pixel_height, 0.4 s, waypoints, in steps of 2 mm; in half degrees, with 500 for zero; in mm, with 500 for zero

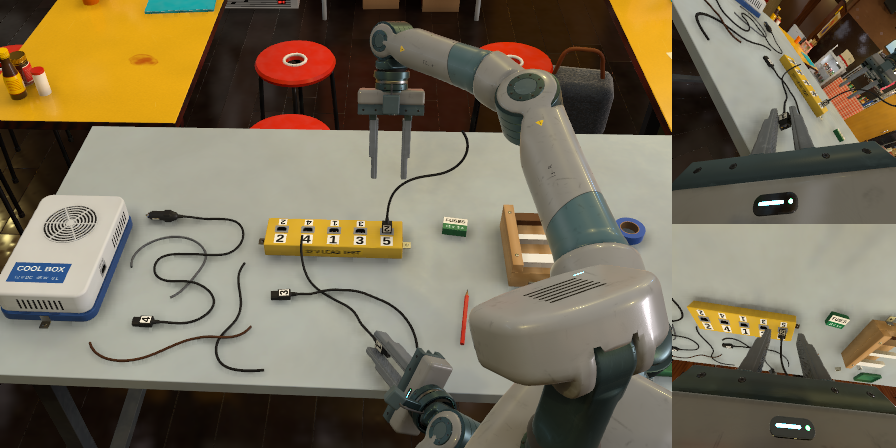R 82 908 1111, -3 89 -46, 100 0 -7, 48. L 47 999 748, -39 30 87, 43 -78 46, 22. Camera 1836, -2 69 73, 100 3 0

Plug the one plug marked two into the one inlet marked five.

R388171464 L378345418534474425494
